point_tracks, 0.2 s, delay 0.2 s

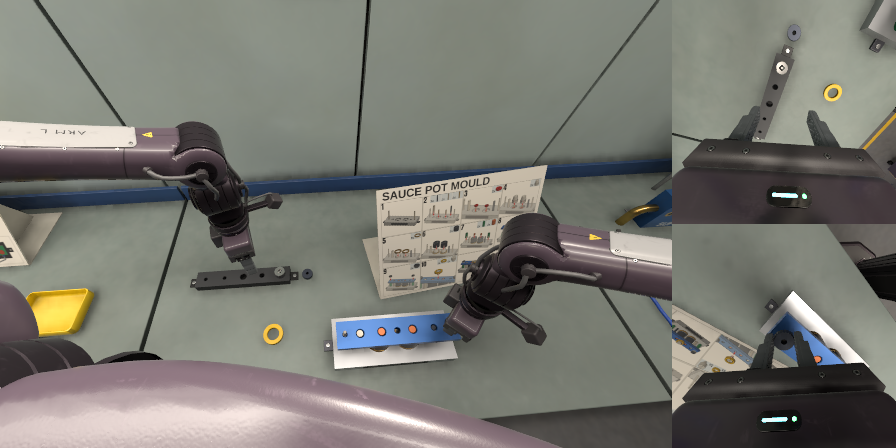R 247 206 589, 0 58 81, -63 63 -45, 28. L -196 69 629, 0 59 81, 34 76 -55, 68. Base. Camera 1584, 0 -58 -81
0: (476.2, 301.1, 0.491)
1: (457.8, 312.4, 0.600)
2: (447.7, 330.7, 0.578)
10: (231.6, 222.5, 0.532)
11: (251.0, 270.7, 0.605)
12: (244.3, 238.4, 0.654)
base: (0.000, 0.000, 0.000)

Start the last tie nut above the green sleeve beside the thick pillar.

0: (474.6, 303.0, 0.498)
1: (455.8, 315.8, 0.604)
2: (447.8, 330.2, 0.586)
10: (231.7, 222.5, 0.532)
11: (251.1, 270.7, 0.605)
12: (244.4, 238.4, 0.653)
